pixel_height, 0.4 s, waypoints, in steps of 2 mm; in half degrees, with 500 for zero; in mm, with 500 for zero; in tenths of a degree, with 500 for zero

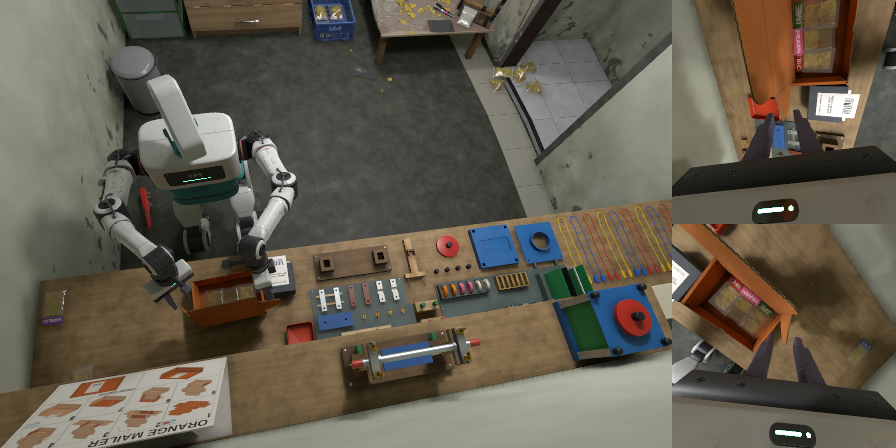R -359 1305 254, 0 98 -21, -70 -15 -70, 35. L -85 1307 292, 15 96 -24, -28 28 92, 36. Base. Camera 2326, 10 92 38, 99 -10 0

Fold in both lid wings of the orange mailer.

R183307483500499501500 L271298483500502500500 B500500500
